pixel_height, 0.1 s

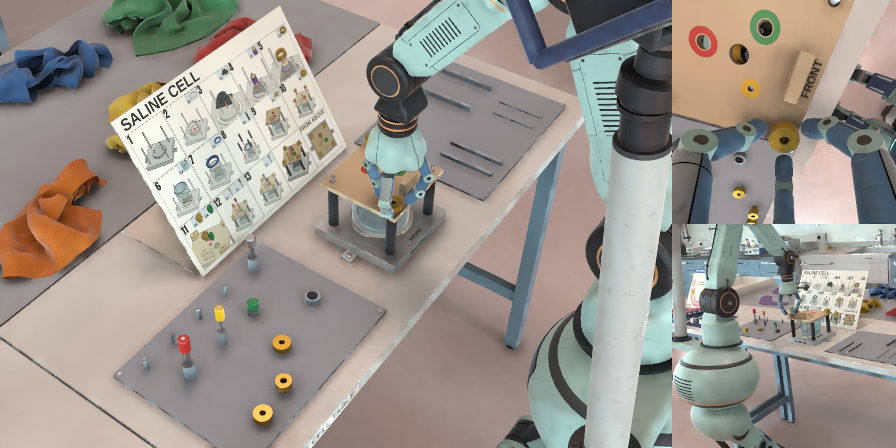R 85 964 1030, 0 100 0, 67 1 -74, 37, tips 0 -27 147, 23 13 146, -23 13 147. Base. Camera 1100, 0 70 71, 100 1 0

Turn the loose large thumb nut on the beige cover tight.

R392198137500503500490t500505500i496498500m505497500 B500500500
